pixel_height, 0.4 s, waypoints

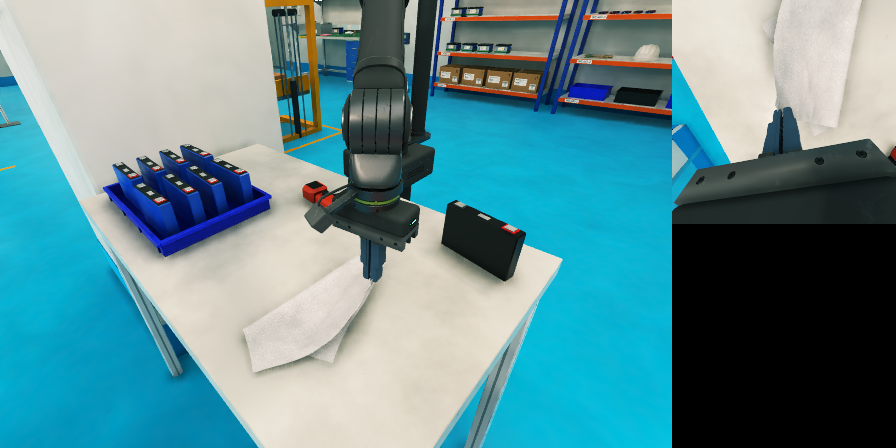R 41 338 392, -1 100 0, -80 0 60, 2. Camera 430, -2 54 84, 100 4 0

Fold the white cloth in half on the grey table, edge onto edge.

R376234105500468499498
